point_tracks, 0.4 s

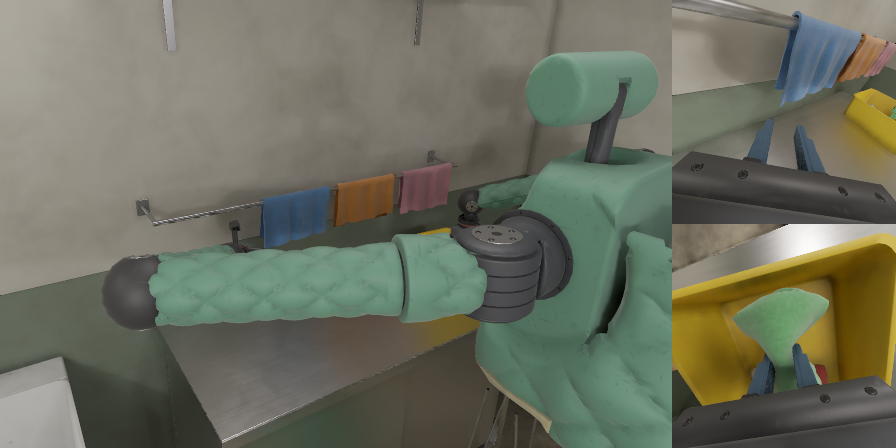R 447 118 1766, -3 92 40, -88 17 -45, 24. L -240 82 1475, 15 -5 99, 99 10 -14, 30. Base. Camera 948, 3 -92 -40
0: (466.7, 225.4, 1.718)
1: (467.0, 255.5, 1.776)
2: (457.5, 258.0, 1.756)
10: (239.6, 255.4, 1.357)
11: (261.4, 251.7, 1.472)
12: (245.1, 249.9, 1.479)
base: (0.000, 0.000, 0.000)

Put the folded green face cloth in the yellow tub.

0: (465.4, 242.0, 1.747)
1: (465.3, 271.1, 1.803)
2: (456.8, 273.5, 1.786)
10: (239.3, 255.6, 1.357)
11: (261.1, 251.8, 1.472)
12: (244.9, 250.1, 1.479)
